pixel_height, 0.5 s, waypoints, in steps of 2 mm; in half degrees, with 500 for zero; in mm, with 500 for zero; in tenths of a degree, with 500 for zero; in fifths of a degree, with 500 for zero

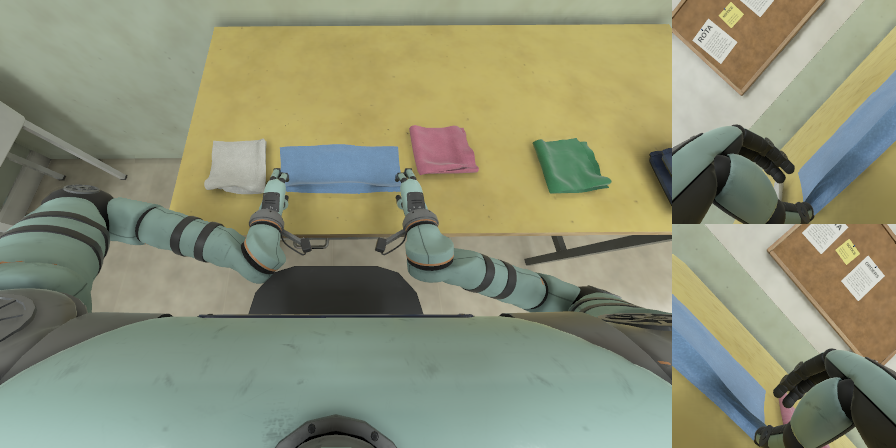R 151 482 252, 0 82 57, 0 -57 82, 30, tips 12 18 105, 18 61 105, 3 60 105. L -122 482 252, 0 82 57, 0 57 -82, 31, tips 13 -18 104, 18 -61 105, 4 -61 105. Base. Head 0 63. Camera 1324, 0 95 32, 100 0 0

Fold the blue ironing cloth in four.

R401185432t500500500i500500500m500500500 L282185432500500500499t500500500i500500500m500499500 B500500500 E500499
